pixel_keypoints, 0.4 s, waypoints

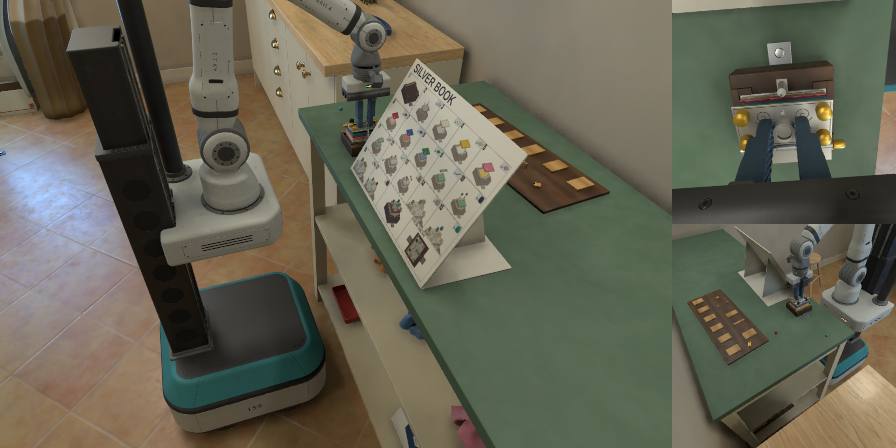R 74 -264 1217, 1 77 64, -95 20 -23, 17. Base. Camera 1506, -1 -77 -64

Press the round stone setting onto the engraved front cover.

R529280501537345502518350500 B500500500
